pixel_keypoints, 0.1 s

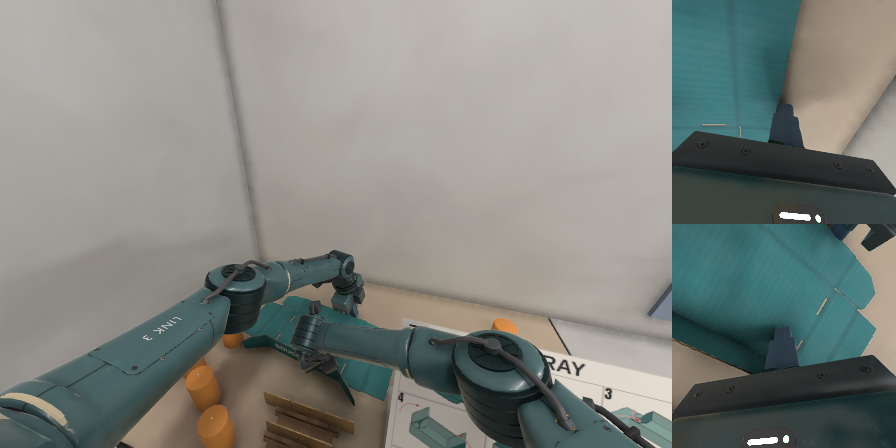R -8 337 617, 19 62 76, 90 -42 11, 0. L 55 268 745, 22 80 56, 46 -59 66, 0. Base. Head 16 27. Camera 1446, 0 -89 -45

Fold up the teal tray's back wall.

R486686510492706507499700507 L508589496517625494515633492 B500500500
